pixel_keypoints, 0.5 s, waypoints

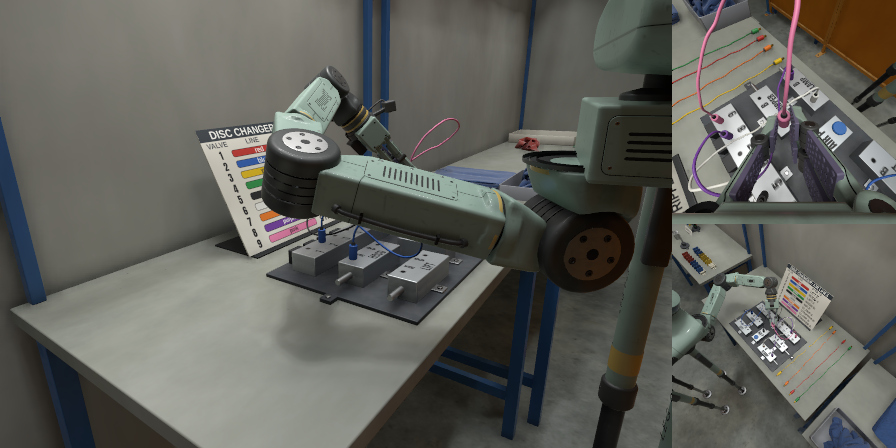R 149 -118 962, 68 61 40, 27 29 -92, 15. Base. Camera 362, -2 -95 -31

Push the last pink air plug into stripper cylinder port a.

R541399535574448527578452541 B500500500
